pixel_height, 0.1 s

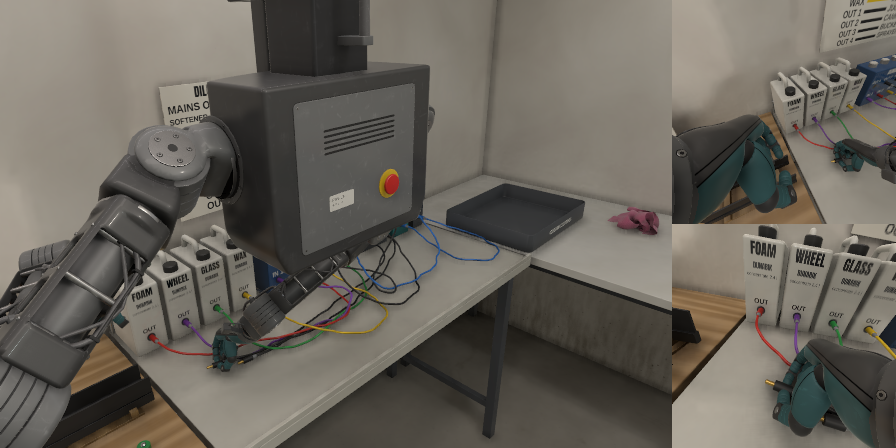R -312 785 973, -33 92 -22, -53 1 85, 0, tips 18 35 105, 19 57 107, 7 43 68, -10 40 61. L -434 541 812, 43 89 14, 62 -18 -77, 11, tips 17 -29 106, 17 -66 108, 7 -43 74, -10 -40 66. Base. Camera 789, -1 39 92, 100 3 0

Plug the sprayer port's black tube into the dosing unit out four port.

R217356031500506500499t501517491i503484491m500500498r500500498 L122321249500500500501t500500500i500500500m500500499r500500500 B500500500
